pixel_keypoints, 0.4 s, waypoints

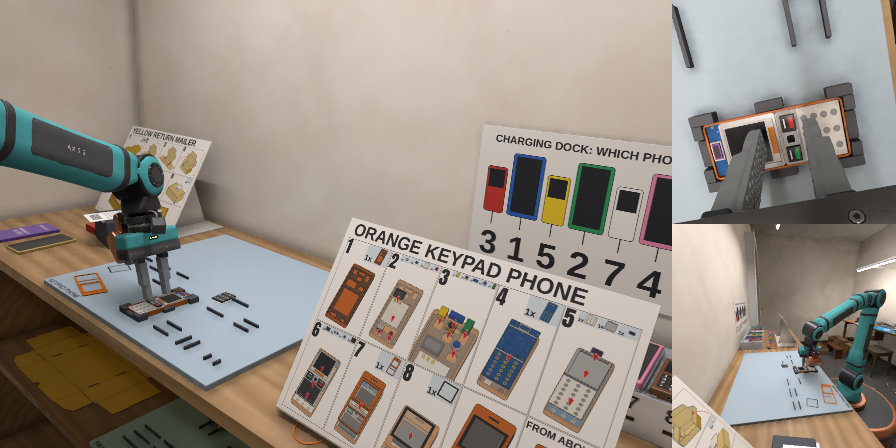R -353 131 1071, 13 98 12, -65 18 -74, 29. Base. Camera 496, 5 -96 -28

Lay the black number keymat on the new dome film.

R382499530395576553371590540 B500500500
